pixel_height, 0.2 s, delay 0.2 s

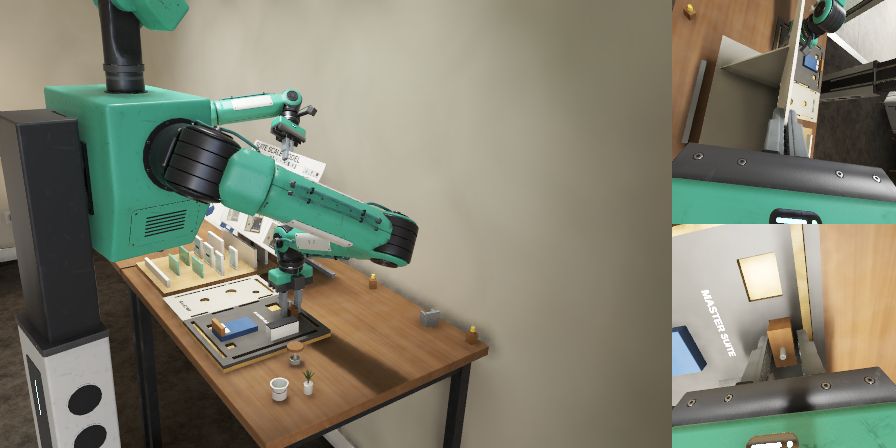R -98 717 1334, 0 100 0, 81 0 59, 31. L -141 388 1718, 1 71 -70, -70 -50 -51, 3. Base. Camera 757, 1 33 94, 100 -3 0

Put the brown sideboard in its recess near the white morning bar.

R290308042500500500505 L286156370500500501498 B500500500
